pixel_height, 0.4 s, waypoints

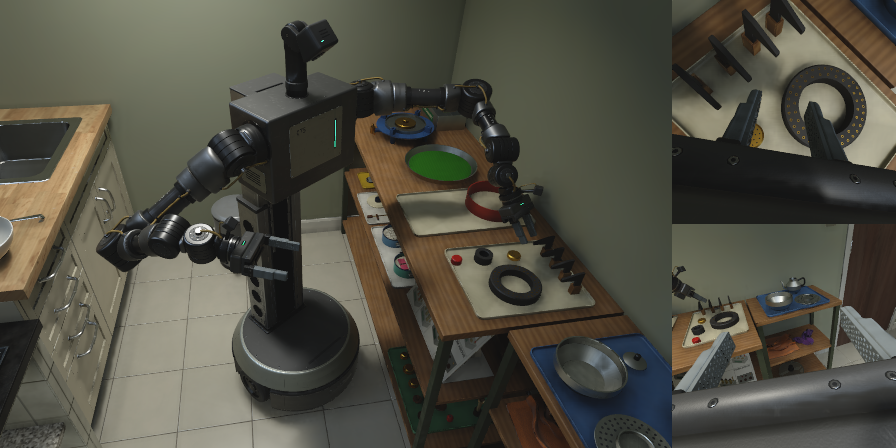R -90 733 799, 98 7 -17, -16 -14 -98, 110. L 621 922 1133, 44 77 -47, -73 0 -68, 46. Base. Camera 1061, 2 62 79, 100 -2 0

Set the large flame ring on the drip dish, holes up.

R288259328 L527260069499500501500
